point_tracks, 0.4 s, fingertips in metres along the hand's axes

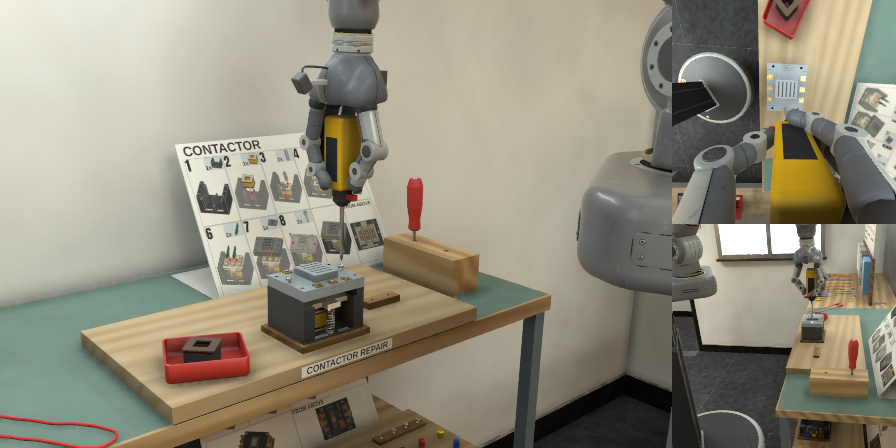R 15 -72 1095, -4 96 27, -63 -24 74, 35, tips 0 -21 174, 30 12 175, 0 37 178, -30 12 175. Base. Camera 1321, 1 -97 -25
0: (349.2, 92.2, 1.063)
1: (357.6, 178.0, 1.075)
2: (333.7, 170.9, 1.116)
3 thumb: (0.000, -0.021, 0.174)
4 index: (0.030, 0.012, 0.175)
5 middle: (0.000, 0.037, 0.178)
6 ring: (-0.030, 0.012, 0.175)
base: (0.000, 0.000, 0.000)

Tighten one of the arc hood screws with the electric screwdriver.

0: (349.5, 107.2, 1.068)
1: (354.3, 191.2, 1.086)
2: (337.1, 185.7, 1.115)
3 thumb: (0.000, 0.004, 0.162)
4 index: (0.030, 0.010, 0.175)
5 middle: (0.000, 0.005, 0.168)
6 ring: (-0.030, 0.010, 0.174)
